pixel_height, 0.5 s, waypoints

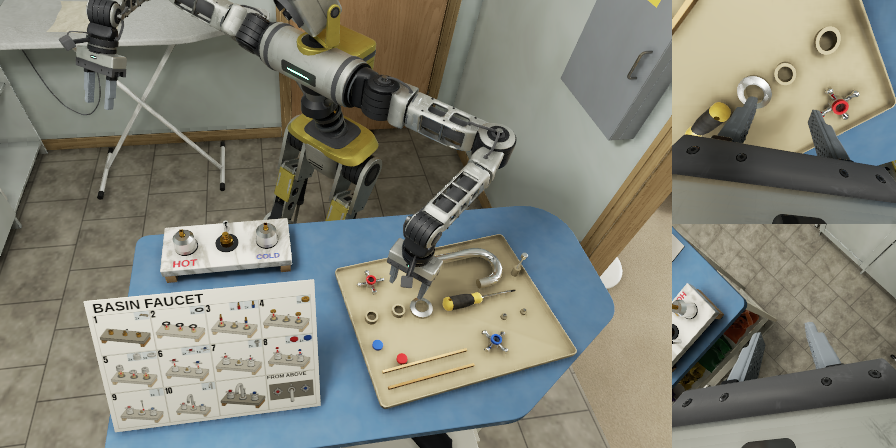R -556 744 1004, -20 88 -43, -90 0 43, 52. L 215 957 622, 0 100 0, -82 0 57, 65. Base. Camera 1040, 4 76 64, 100 -5 0

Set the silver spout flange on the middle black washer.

R098100297500499500500 L424297060499500500500 B500500500
